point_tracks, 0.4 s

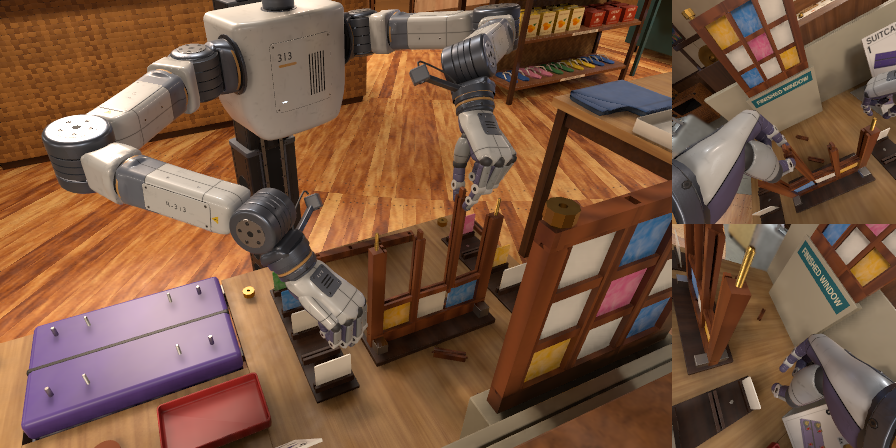R 7 170 717, 2 80 60, 89 26 -38, 9, tips 15 29 125, 15 64 126, 6 43 74, -10 40 66, -22 40 59. L 207 -40 753, -18 87 45, -39 -48 78, 5, tips 15 -32 124, 17 -58 126, 6 -45 63, -10 -43 56, -22 -41 51. Base. Camera 719, -3 -80 -60
0: (337.7, 276.7, 0.645)
1: (330.9, 330.2, 0.723)
2: (347.9, 337.0, 0.712)
3: (0.015, 0.029, 0.125)
4: (0.015, 0.064, 0.126)
5: (0.006, 0.043, 0.074)
6: (-0.010, 0.040, 0.066)
7: (-0.022, 0.040, 0.059)
10: (487.6, 125.9, 0.699)
11: (458.9, 194.7, 0.763)
12: (468.2, 201.5, 0.743)
13: (0.015, -0.032, 0.124)
14: (0.017, -0.058, 0.126)
15: (0.006, -0.045, 0.063)
16: (-0.010, -0.043, 0.056)
17: (-0.022, -0.041, 0.051)
base: (0.000, 0.000, 0.000)

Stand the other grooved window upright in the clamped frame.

0: (337.7, 276.7, 0.645)
1: (331.0, 330.2, 0.723)
2: (347.8, 336.9, 0.712)
3: (0.015, 0.030, 0.125)
4: (0.014, 0.063, 0.125)
5: (0.006, 0.043, 0.075)
6: (-0.010, 0.040, 0.065)
10: (483.9, 147.2, 0.719)
11: (457.0, 213.0, 0.782)
12: (464.8, 218.7, 0.766)
13: (0.016, -0.040, 0.122)
14: (0.017, -0.050, 0.123)
16: (-0.010, -0.043, 0.055)
17: (-0.021, -0.042, 0.052)
